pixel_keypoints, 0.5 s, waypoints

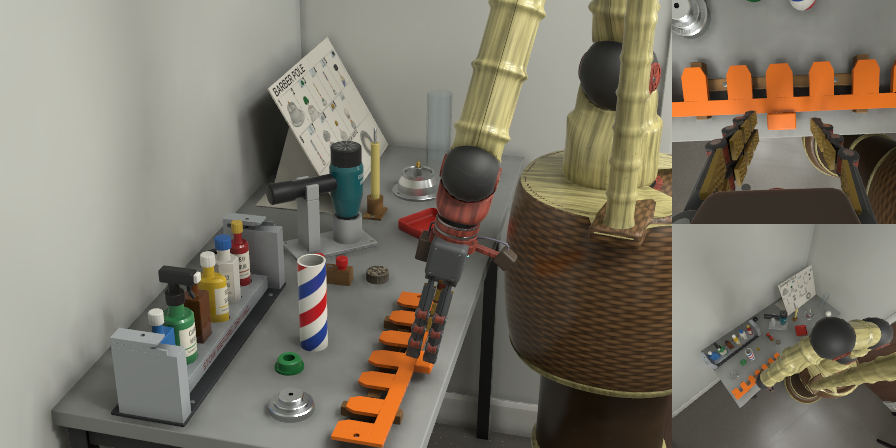R 141 168 1542, -17 87 47, 29 -41 86, 70. Camera 874, -2 -91 -42

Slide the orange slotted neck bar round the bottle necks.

R607591507584708510595671502
